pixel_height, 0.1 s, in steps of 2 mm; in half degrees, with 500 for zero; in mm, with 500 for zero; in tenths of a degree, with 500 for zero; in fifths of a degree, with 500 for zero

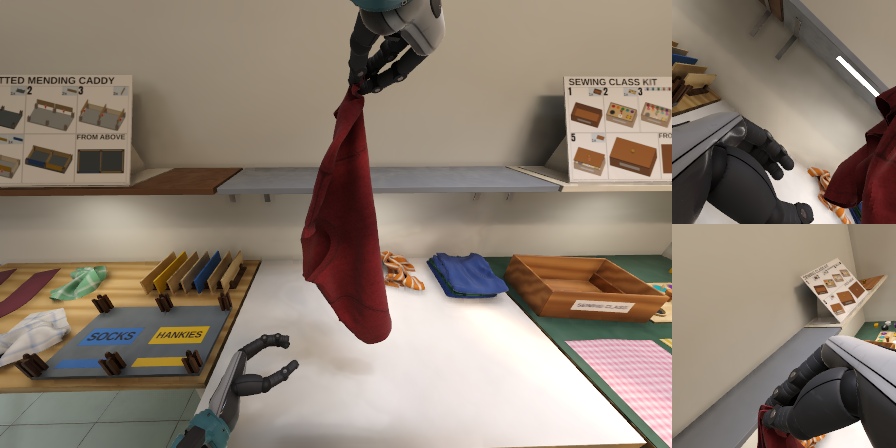R 34 -32 324, -35 47 81, 92 0 39, 0, tips 16 38 125, 21 50 126, 5 46 125. L -95 422 268, 87 9 48, 48 0 -88, 38, tips 15 -20 125, 21 -73 125, 4 -73 125. Base. Head 0 28. Camera 1368, 0 46 89, 100 0 0

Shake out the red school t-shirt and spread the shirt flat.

R363077700500500500501t504533484i497478489m500490494 L286352473500500500499t500499500
